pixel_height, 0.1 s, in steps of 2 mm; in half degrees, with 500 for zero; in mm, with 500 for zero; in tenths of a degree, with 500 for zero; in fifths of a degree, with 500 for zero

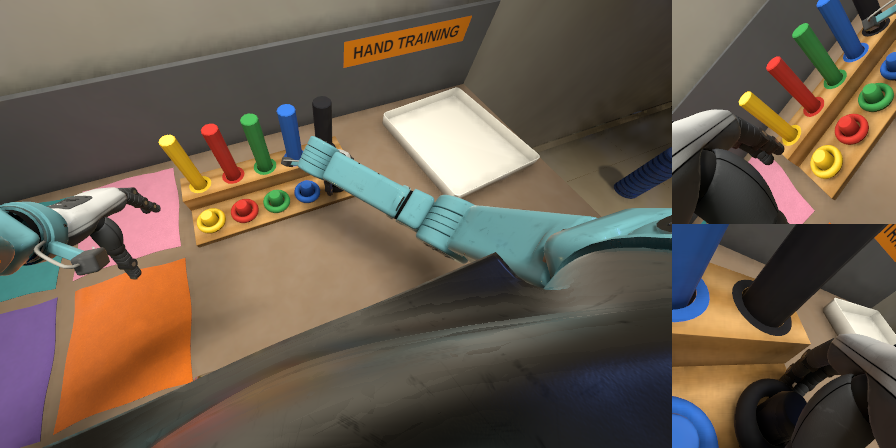R 3 579 462, 1 100 0, 47 0 88, 69, tips 15 5 124, 21 90 125, 4 89 125. L -315 378 185, 0 100 0, 12 0 -99, 96, tips 15 12 123, 21 -106 124, 4 -106 125. Base. Head -22 61. Camera 1410, 0 87 49, 100 0 0

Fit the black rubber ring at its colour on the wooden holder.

R336180415500500500512t500492500i500507500m500508500 L142236516i500500500 B500500500
